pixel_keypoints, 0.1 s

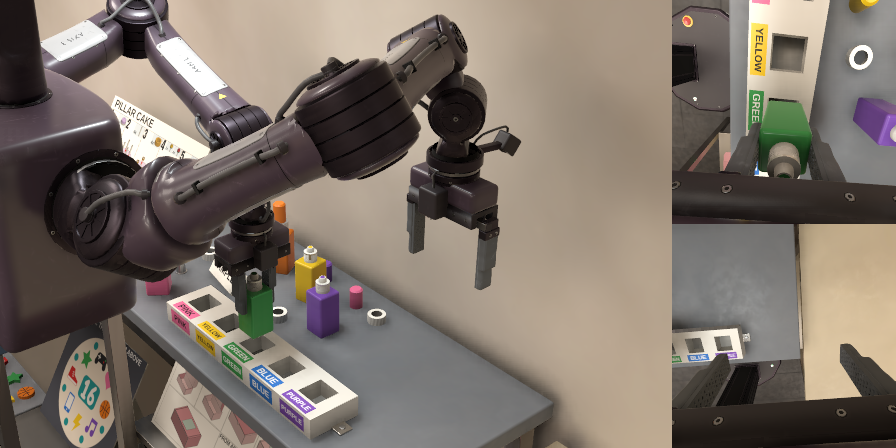R 145 47 1241, 0 89 46, 63 36 -69, 110. L -128 120 1518, 0 88 47, 77 -30 56, 41. Base. Camera 920, 0 -89 -46

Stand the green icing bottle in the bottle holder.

R616425500576524500648581500 L416523500433614498404632501 B500500500
